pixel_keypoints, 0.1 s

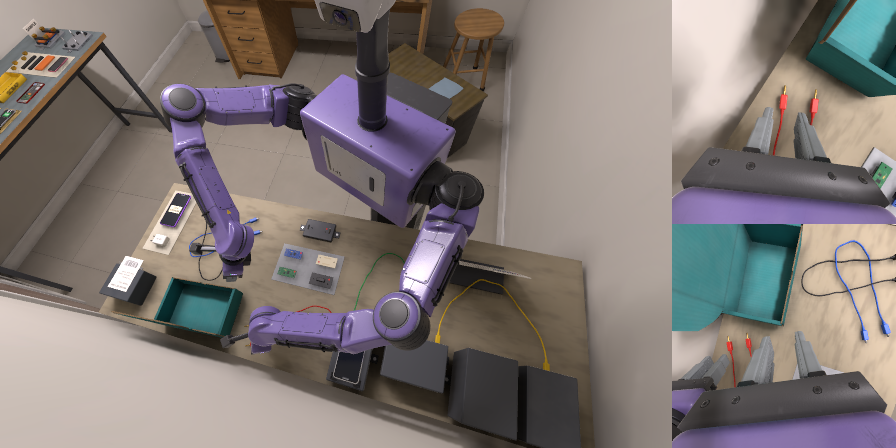R -305 139 886, -32 49 81, -18 -87 45, 32. L -235 344 906, -32 47 82, -13 -88 45, 32. Base. Camera 1851, -10 -44 -89

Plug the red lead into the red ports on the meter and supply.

R397545500395582500395557500 L426660505421657504422685504 B500500500
